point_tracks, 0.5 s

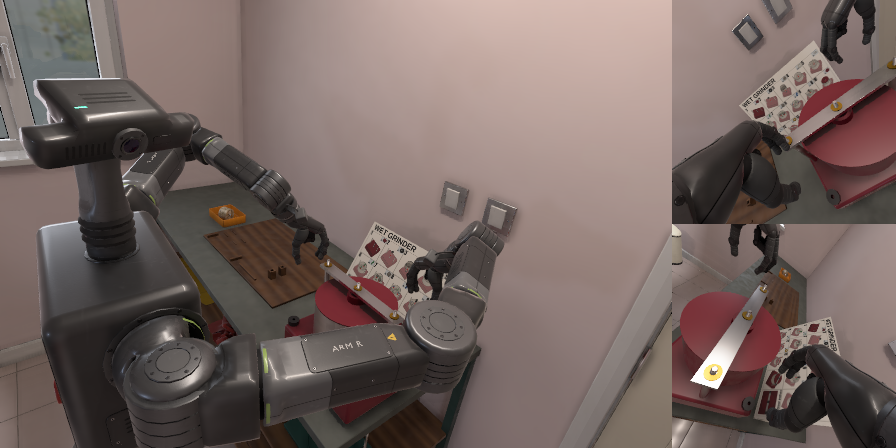R 209 173 907, -9 90 42, -44 -42 80, 52, tips 15 13 125, 24 80 126, 6 80 126, -10 41 66, -21 39 59. L -70 85 974, -8 90 42, -80 20 -57, 49, tips 15 -15 124, 23 -78 125, 6 -80 125, -10 -40 66, -22 -39 59. Base. Camera 812, 8 -90 -43
0: (431.3, 251.2, 0.856)
1: (431.1, 303.1, 0.878)
2: (412.5, 286.2, 0.936)
3: (0.015, 0.013, 0.125)
4: (0.024, 0.080, 0.126)
5: (0.006, 0.080, 0.126)
6: (-0.010, 0.041, 0.066)
7: (-0.021, 0.039, 0.059)
10: (310.5, 213.4, 0.923)
11: (296.8, 258.9, 0.954)
12: (319.0, 252.4, 0.993)
13: (0.015, -0.015, 0.124)
14: (0.023, -0.078, 0.125)
15: (0.006, -0.080, 0.125)
16: (-0.010, -0.040, 0.066)
17: (-0.022, -0.039, 0.059)
base: (0.000, 0.000, 0.000)

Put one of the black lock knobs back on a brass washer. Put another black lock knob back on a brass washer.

0: (424.4, 291.0, 0.904)
1: (423.8, 337.8, 0.930)
2: (408.2, 322.3, 0.979)
3: (0.015, 0.020, 0.124)
4: (0.024, 0.073, 0.125)
5: (0.006, 0.074, 0.125)
6: (-0.010, 0.041, 0.065)
7: (-0.021, 0.039, 0.058)
10: (298.3, 236.3, 0.921)
11: (289.8, 283.0, 0.947)
12: (302.7, 271.8, 0.998)
13: (0.016, -0.021, 0.124)
14: (0.023, -0.074, 0.125)
15: (0.006, -0.075, 0.125)
16: (-0.010, -0.040, 0.065)
17: (-0.021, -0.039, 0.059)
